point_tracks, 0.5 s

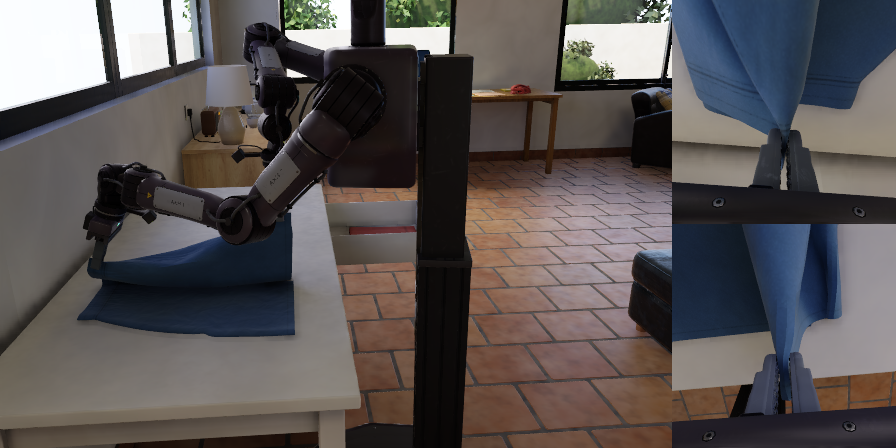R -133 -21 1371, 2 95 31, -6 -31 95, 10. L -550 89 1344, -33 90 27, 6 31 -95, 5. Base. Camera 771, -2 -95 -31
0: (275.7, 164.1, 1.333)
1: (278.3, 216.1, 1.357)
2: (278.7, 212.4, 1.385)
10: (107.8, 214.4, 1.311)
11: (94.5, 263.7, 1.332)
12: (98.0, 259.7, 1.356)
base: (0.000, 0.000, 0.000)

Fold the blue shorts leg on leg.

0: (275.8, 163.7, 1.339)
1: (278.5, 215.2, 1.364)
2: (278.8, 212.1, 1.388)
10: (108.6, 213.7, 1.317)
11: (95.6, 262.5, 1.339)
12: (98.4, 259.3, 1.358)
base: (-0.001, 0.007, -0.001)
